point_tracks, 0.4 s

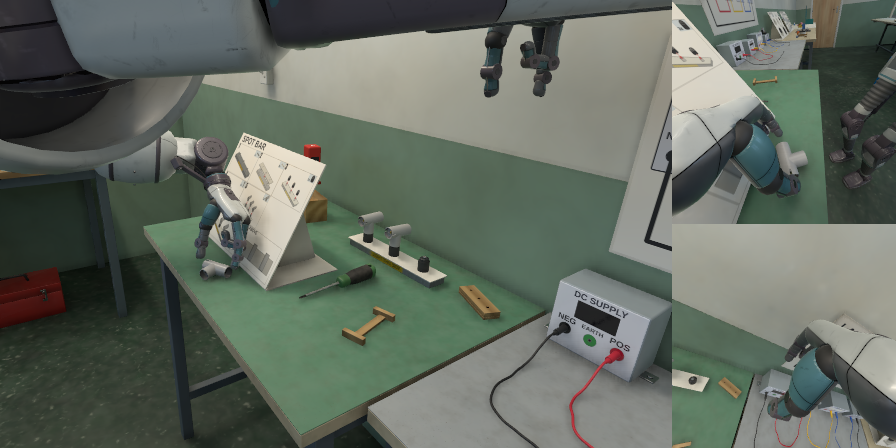R 284 -219 696, -3 93 36, 91 -12 39, 52, tips 21 9 153, 22 107 155, 9 54 93. L -270 74 1020, -23 97 -3, -88 -20 44, 54, tips 21 -7 153, 21 -109 154, 9 -54 93. Base. Camera 496, 4 -93 -37
0: (531.3, -2.3, 0.653)
1: (498.7, 83.2, 0.682)
2: (533.4, 83.3, 0.710)
3: (0.021, 0.009, 0.153)
4: (0.022, 0.107, 0.155)
5: (0.009, 0.054, 0.093)
10: (229.8, 204.5, 1.024)
11: (205.1, 251.7, 1.036)
12: (229.7, 259.1, 1.004)
13: (0.021, -0.007, 0.153)
14: (0.021, -0.109, 0.154)
15: (0.009, -0.054, 0.093)
base: (0.000, 0.000, 0.000)

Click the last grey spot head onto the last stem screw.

0: (531.2, -1.7, 0.653)
1: (498.5, 83.6, 0.682)
2: (533.3, 83.8, 0.710)
4: (0.021, 0.108, 0.155)
10: (229.8, 208.5, 1.028)
11: (204.9, 255.4, 1.040)
12: (229.6, 262.9, 1.008)
13: (0.021, -0.008, 0.153)
